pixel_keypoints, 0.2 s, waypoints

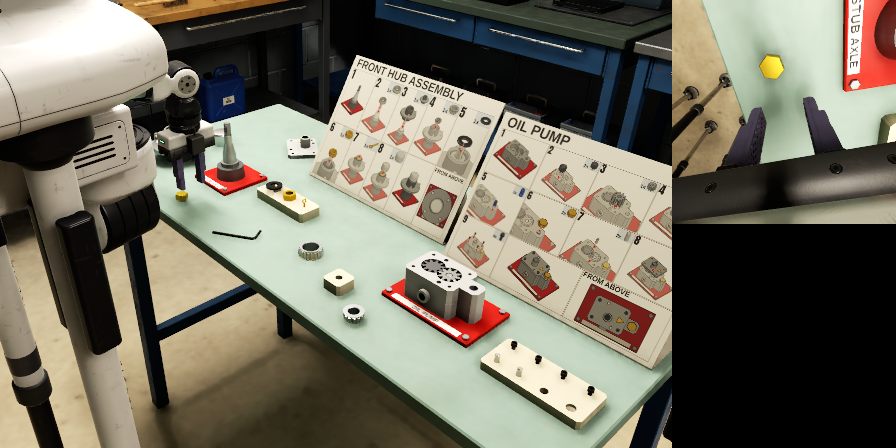R -314 -95 1437, -1 86 50, 71 -35 61, 40. Base. Camera 717, 1 -86 -51

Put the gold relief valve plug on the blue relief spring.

R340355514335439512356425515 B500500500
